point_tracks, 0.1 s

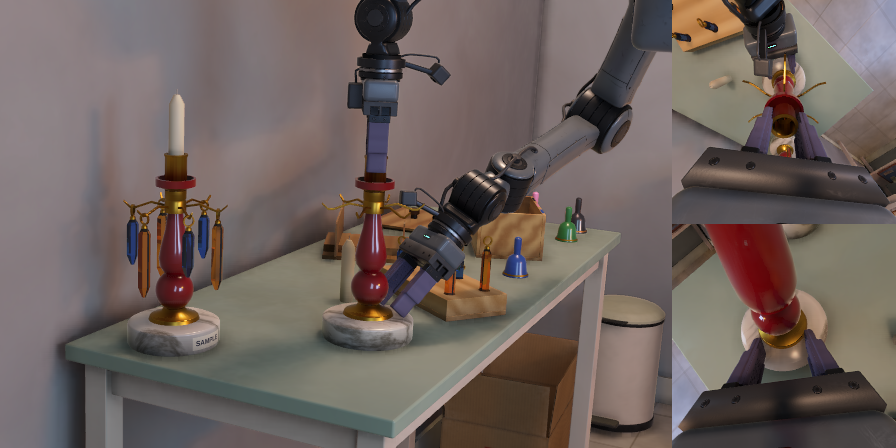R 85 116 1641, -65 75 -12, -41 -21 89, 56. L 58 -91 1578, -5 98 21, 1 21 -98, 33. Base. Camera 518, 4 -98 -22
0: (440.9, 239.7, 1.655)
1: (402.3, 306.0, 1.607)
2: (379.5, 292.2, 1.674)
10: (379.3, 78.8, 1.553)
11: (375.6, 163.9, 1.553)
12: (374.0, 158.3, 1.604)
base: (0.000, 0.000, 0.000)

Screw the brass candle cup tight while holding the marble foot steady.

0: (440.3, 244.4, 1.656)
1: (402.0, 311.1, 1.609)
2: (379.3, 297.1, 1.676)
10: (379.7, 78.6, 1.554)
11: (376.4, 164.4, 1.547)
12: (374.1, 157.5, 1.611)
